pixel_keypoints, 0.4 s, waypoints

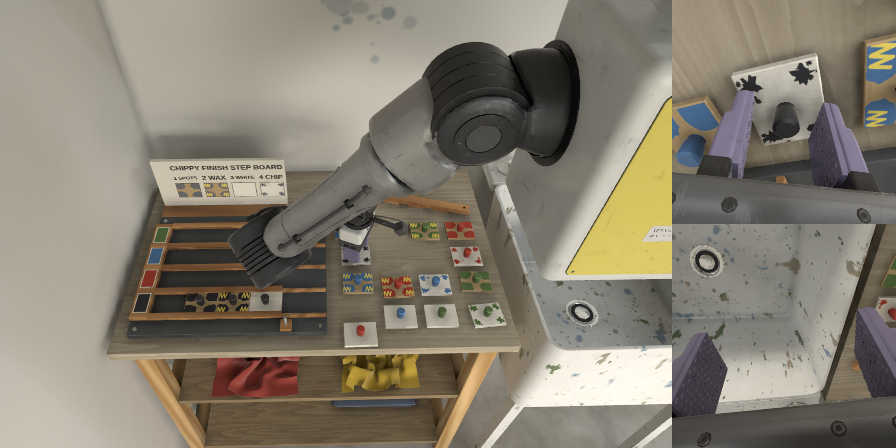R 561 9 963, -14 68 72, -95 10 -28, 94. L 47 58 1158, 0 67 74, -39 68 -62, 42. Base. Camera 1743, 0 -67 -74

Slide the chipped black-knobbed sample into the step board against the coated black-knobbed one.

R818438500 L521485501517541513520532490 B500500500
